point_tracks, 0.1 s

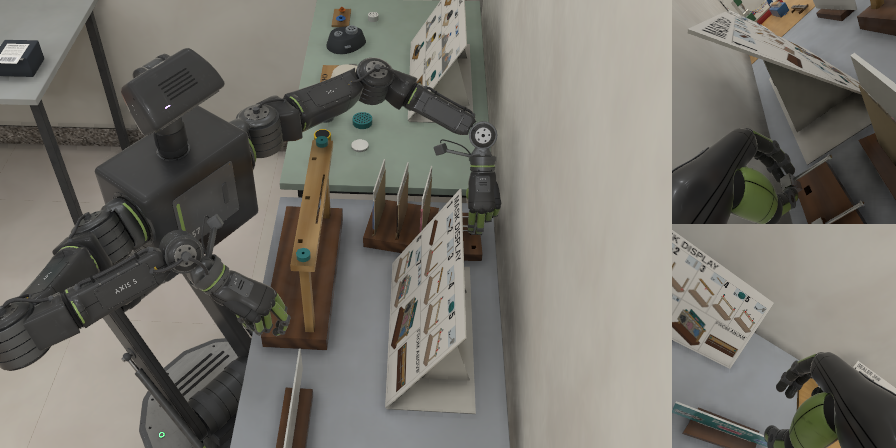R -134 184 1479, 12 72 69, 96 8 -25, 40, tips 15 19 124, 23 75 125, 6 74 125, -10 40 66, -22 40 59. L 340 1 1980, 5 71 70, 5 -70 71, 13, tips 15 -35 123, 24 -62 124, 6 -63 125, -10 -42 56, -22 -42 51. Base. Camera 1508, -4 -71 -71
0: (249.4, 279.6, 1.397)
1: (246.6, 321.6, 1.487)
2: (277.6, 325.2, 1.471)
3: (0.015, 0.019, 0.124)
4: (0.023, 0.075, 0.125)
5: (0.006, 0.074, 0.125)
6: (-0.010, 0.040, 0.066)
7: (-0.022, 0.040, 0.059)
10: (476.7, 187.0, 1.896)
11: (472.8, 218.6, 1.992)
12: (473.7, 228.0, 1.968)
13: (0.015, -0.035, 0.123)
14: (0.024, -0.062, 0.124)
15: (0.006, -0.063, 0.125)
16: (-0.010, -0.042, 0.056)
17: (-0.022, -0.042, 0.051)
base: (0.000, 0.000, 0.000)

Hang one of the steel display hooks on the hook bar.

0: (249.2, 279.6, 1.397)
1: (246.6, 321.5, 1.487)
2: (277.5, 325.2, 1.471)
5: (0.006, 0.075, 0.125)
6: (-0.010, 0.041, 0.065)
7: (-0.021, 0.040, 0.059)
10: (474.9, 168.5, 1.868)
11: (471.1, 203.3, 1.959)
12: (471.6, 208.9, 1.945)
13: (0.016, -0.039, 0.122)
14: (0.023, -0.060, 0.124)
15: (0.006, -0.060, 0.124)
17: (-0.022, -0.041, 0.051)
